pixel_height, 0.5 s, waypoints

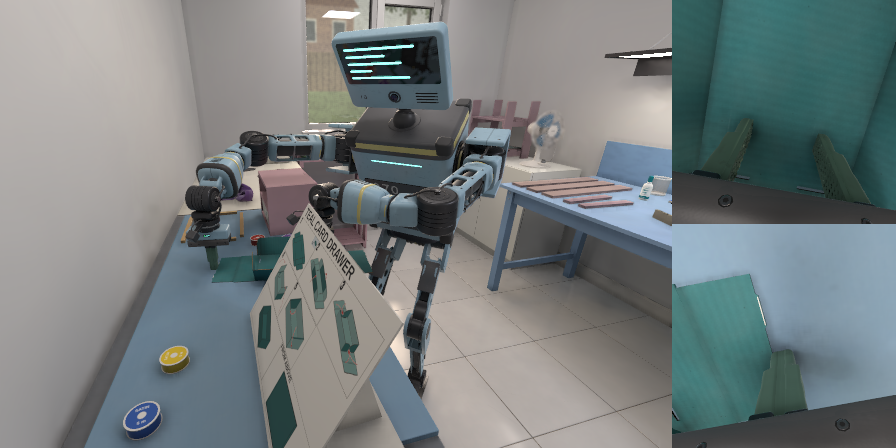R -361 485 853, 0 100 0, -99 0 -13, 0. L -68 482 880, -18 98 -2, -13 0 99, 60. Base. Camera 509, 0 38 92, 100 -1 0

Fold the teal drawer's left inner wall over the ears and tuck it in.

R215259041501500499500 L312264010501500499500 B500500500
